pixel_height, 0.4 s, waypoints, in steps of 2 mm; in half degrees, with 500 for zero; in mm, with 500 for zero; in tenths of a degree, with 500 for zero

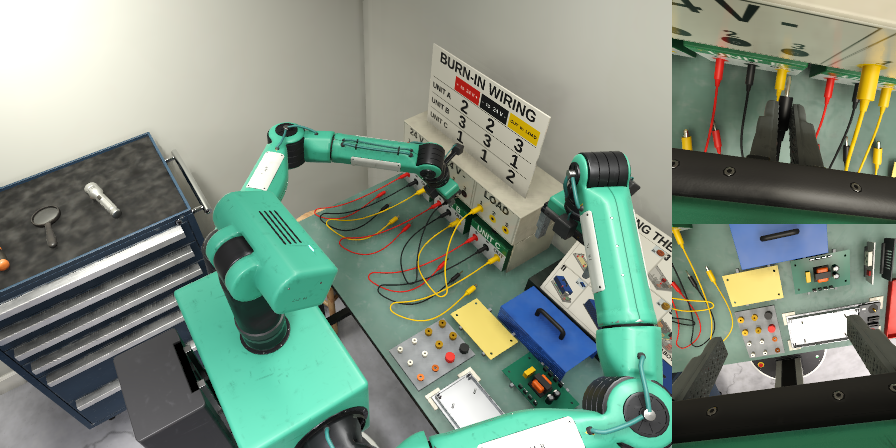R 395 788 601, 0 100 0, 50 0 -86, 110. L 252 1031 992, 35 91 20, 50 0 -86, 11. Base. Camera 2004, -5 75 66, 100 7 0

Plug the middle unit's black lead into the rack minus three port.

R563250608500500500500 L452196487500500500496 B500500500
